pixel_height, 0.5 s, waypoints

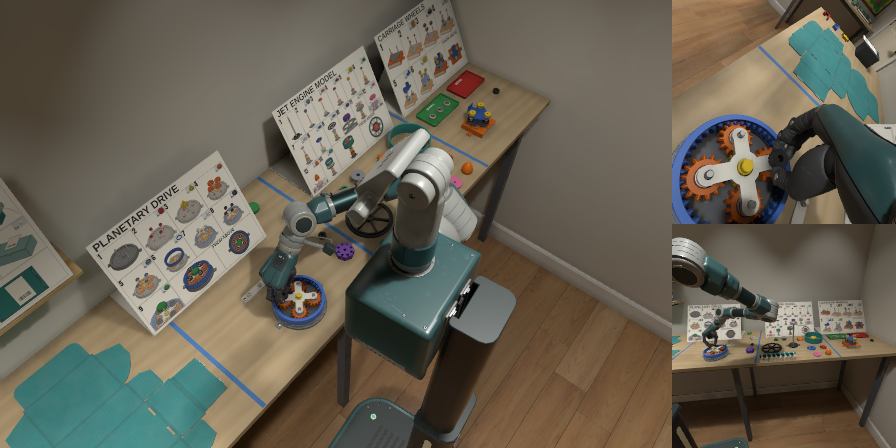R -138 1286 772, -2 100 1, -54 -1 -84, 15, tips 13 32 124, 24 64 126, 6 62 125, -10 43 56, -22 42 51. Base. Camera 1351, 0 79 61, 100 0 0

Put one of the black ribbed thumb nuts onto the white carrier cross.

R283293065500611500486t505517495i498490497m500494498r500500500l500500500 B500500500
